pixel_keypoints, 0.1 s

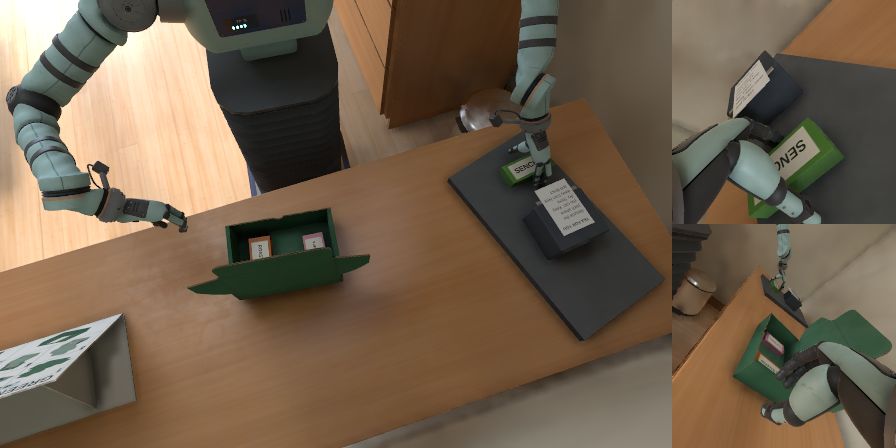R -338 1 896, 19 39 90, 98 1 -21, 29, tips 13 18 105, 18 60 105, 3 60 105. L 452 -137 1039, 2 33 95, -51 -81 29, 81, tips 13 11 103, 18 -89 104, 3 -89 105. Base. Camera 983, -3 -34 -94

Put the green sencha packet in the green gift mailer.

R302461500324499501348499499t500500500i500499500m500500500 L708376499673390499700438499t500497501i500503501m500504500 B500500500
